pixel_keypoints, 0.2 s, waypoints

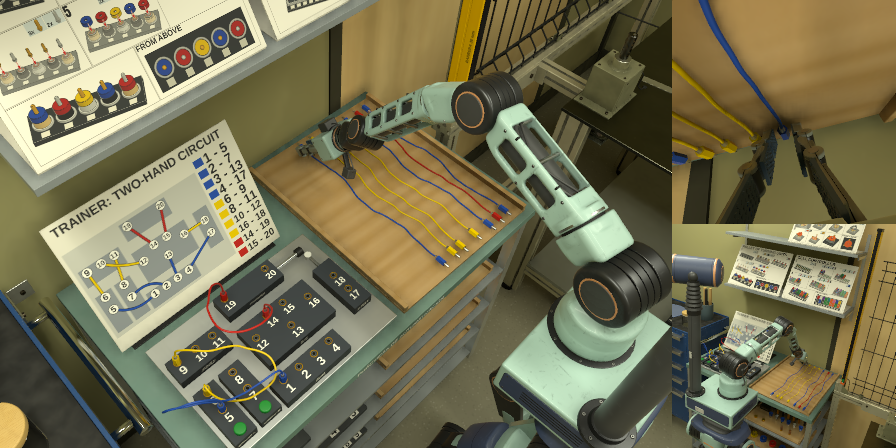R -71 -194 1625, -49 0 87, -74 53 -41, 23. Base. Camera 1208, 1 -61 -80

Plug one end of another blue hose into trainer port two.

R494377501477378500465390500 B500500500
